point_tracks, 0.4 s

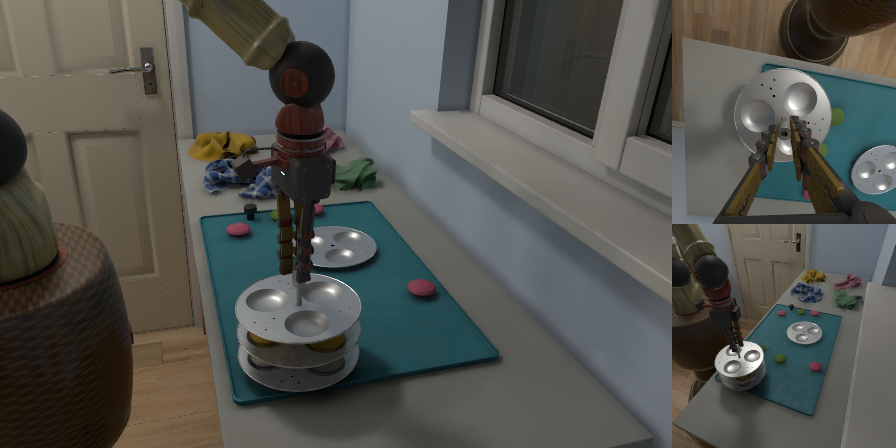R -55 60 864, -4 89 46, -48 -43 77, 19. Base. Camera 617, 3 -90 -43
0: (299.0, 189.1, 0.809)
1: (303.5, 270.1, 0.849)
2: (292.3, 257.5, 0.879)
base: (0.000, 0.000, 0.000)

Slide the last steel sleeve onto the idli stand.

0: (296.7, 195.1, 0.818)
1: (301.7, 274.6, 0.858)
2: (292.7, 265.0, 0.883)
